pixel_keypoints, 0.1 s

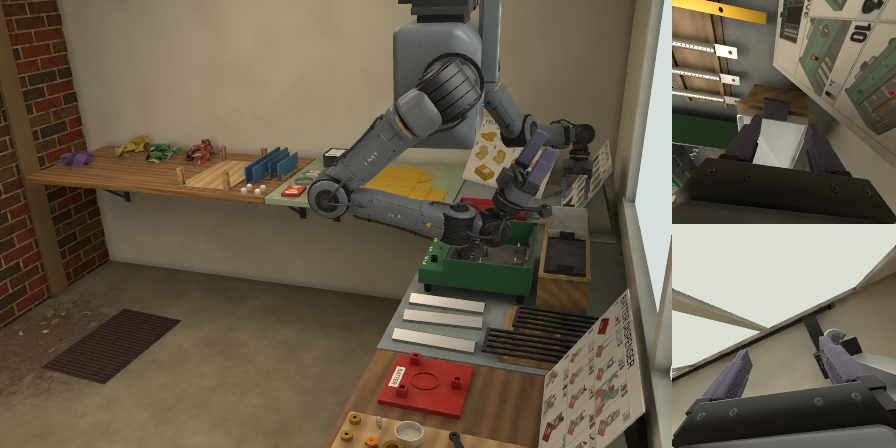R 424 -160 1263, 39 -80 -45, 10 -45 89, 94. L 819 -98 2131, -5 99 14, 93 10 -35, 60. Base. Camera 932, -5 -92 -38

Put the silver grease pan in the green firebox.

R675454500 L739405501 B500500500
